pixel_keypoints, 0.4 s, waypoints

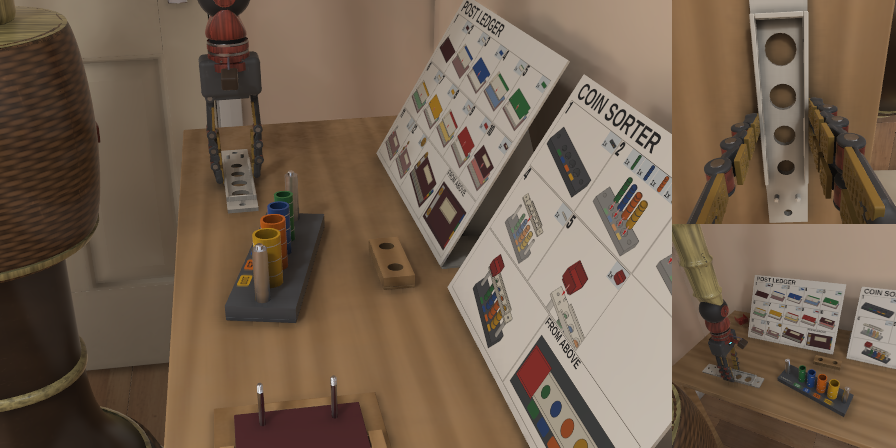R -159 -94 1415, 3 90 42, -99 9 -13, 45. Base. Camera 1302, -3 -90 -43

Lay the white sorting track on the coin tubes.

R400251428424366430388370433 B500500500
